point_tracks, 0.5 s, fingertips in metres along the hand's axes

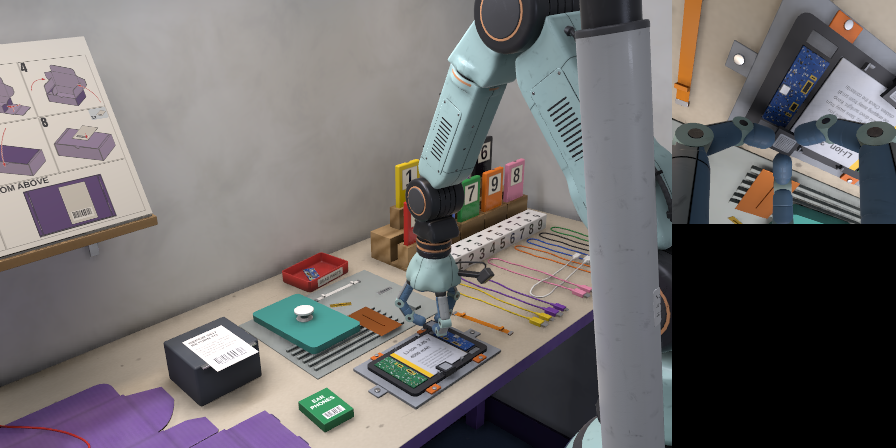R 175 186 1121, 4 92 38, -75 28 -60, 22, tips 0 -18 130, 18 9 131, -18 9 132. Base. Camera 1426, -5 -93 -37
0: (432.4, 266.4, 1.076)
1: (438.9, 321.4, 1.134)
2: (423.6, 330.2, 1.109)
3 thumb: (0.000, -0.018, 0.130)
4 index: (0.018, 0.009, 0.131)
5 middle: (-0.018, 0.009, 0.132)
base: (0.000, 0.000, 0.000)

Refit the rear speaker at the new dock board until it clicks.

0: (437.2, 269.1, 1.088)
1: (441.4, 325.0, 1.141)
2: (431.5, 330.8, 1.124)
3 thumb: (0.000, -0.018, 0.131)
4 index: (0.014, 0.008, 0.130)
5 middle: (-0.013, 0.008, 0.130)
